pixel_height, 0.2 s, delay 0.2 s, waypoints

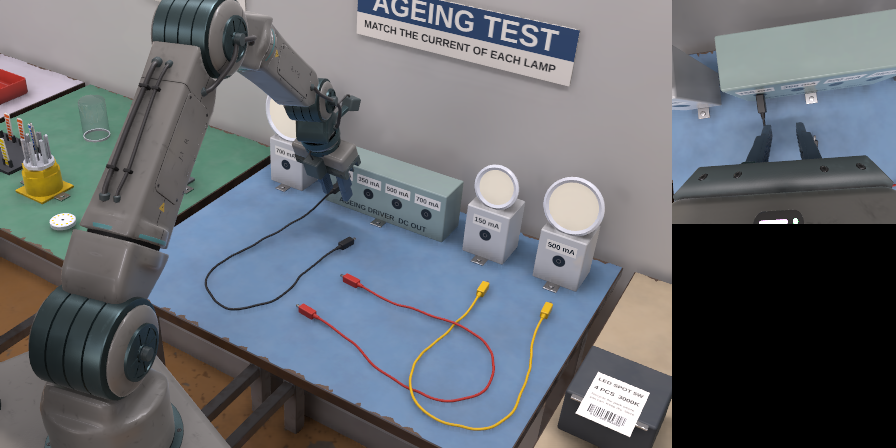R 16 763 1260, 22 93 28, 80 -1 -59, 34. Base. Camera 843, 1 55 83, 100 -2 0

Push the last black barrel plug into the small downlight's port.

R344215065500515500500 B500500500
